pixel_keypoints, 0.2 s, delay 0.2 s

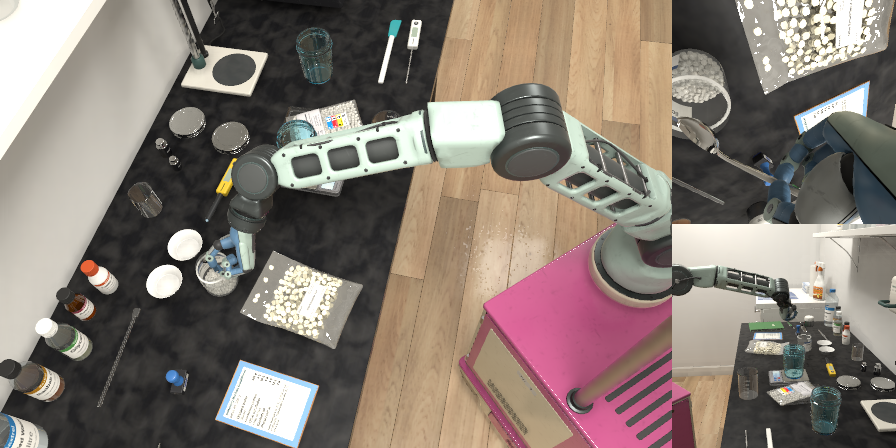R -223 83 1003, -84 51 19, 54 73 42, 0, tips 15 33 90, 17 43 92, 6 38 53, -9 36 47, -19 35 42. Camera 1815, -9 -49 -87

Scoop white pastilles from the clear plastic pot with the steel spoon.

R426512512371560513379576511t502508496i501492495m500500500r500500500l501500501
